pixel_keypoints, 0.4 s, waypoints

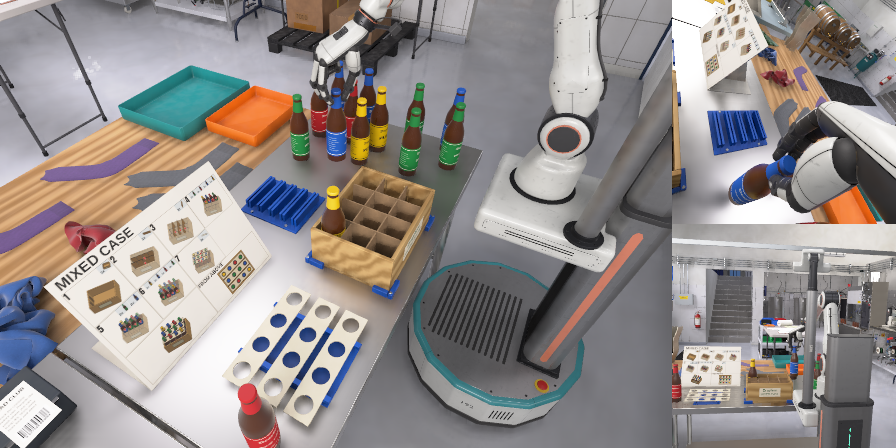R 4 -362 1166, 0 70 72, -96 20 -19, 21, tips 22 47 175, 33 89 178, 9 90 178, -14 60 80, -31 59 73. Base. Camera 859, 0 -70 -71

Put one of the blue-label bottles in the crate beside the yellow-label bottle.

R500241493505303492496305495t502528490i498487496m500485494r499501499l501500500 B500500500
